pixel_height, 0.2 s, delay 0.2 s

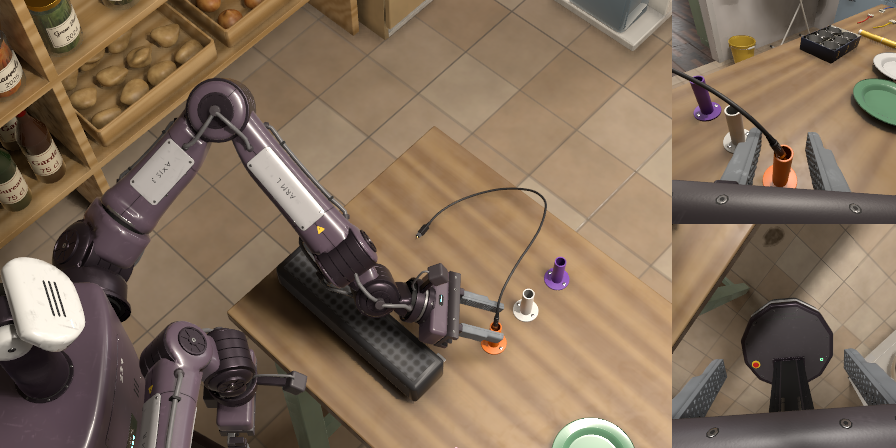R -234 1542 572, 0 100 0, 0 0 -100, 110. L 142 1618 748, 89 44 -7, -9 0 -100, 41. Camera 1697, -6 86 50, 100 7 0

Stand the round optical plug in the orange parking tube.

R246415155500500500500 L497305099467501503503
